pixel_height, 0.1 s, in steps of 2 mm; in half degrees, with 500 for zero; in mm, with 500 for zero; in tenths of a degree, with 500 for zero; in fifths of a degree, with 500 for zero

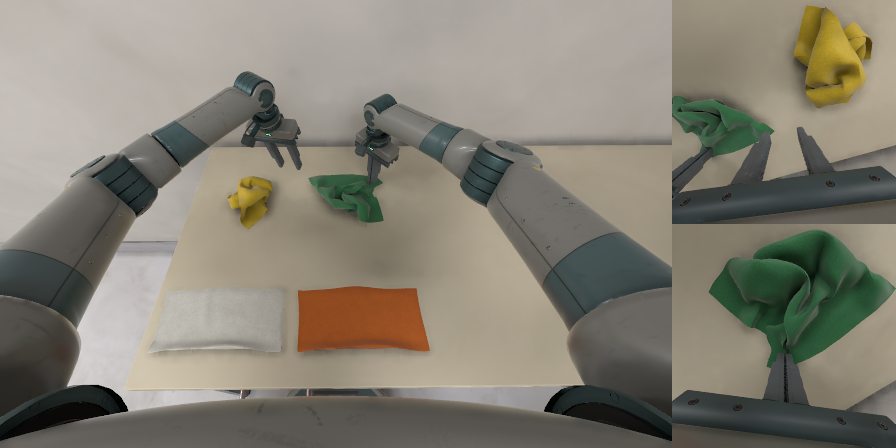R 122 674 652, 3 100 8, -69 -3 72, 2. L -141 595 638, 15 97 17, -95 10 29, 49. Base. Head 0 55. Camera 1490, 0 82 57, 100 0 0

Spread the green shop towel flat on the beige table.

R374176411506481507498 L296163444498486502503 B500500500
